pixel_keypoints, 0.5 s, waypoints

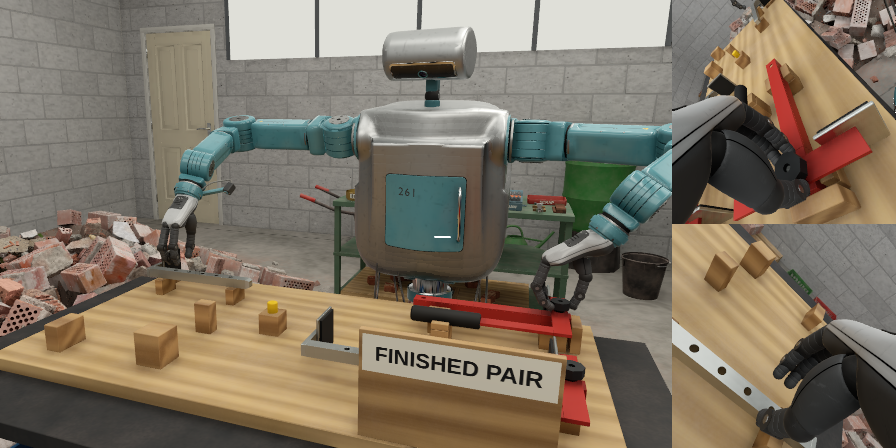R -352 73 1180, 0 98 22, -34 20 -92, 36, tips 15 22 124, 21 72 125, 4 73 125. L 403 140 930, 1 98 21, 99 3 -15, 26, tips 16 -27 124, 21 -68 125, 4 -68 125. Base. Camera 1222, 0 -98 -22

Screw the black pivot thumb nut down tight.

R342469500354541503337552497t500500500i500500500m500500500 L728517499728619487716610511t499492499i500508498m500502500 B500500500
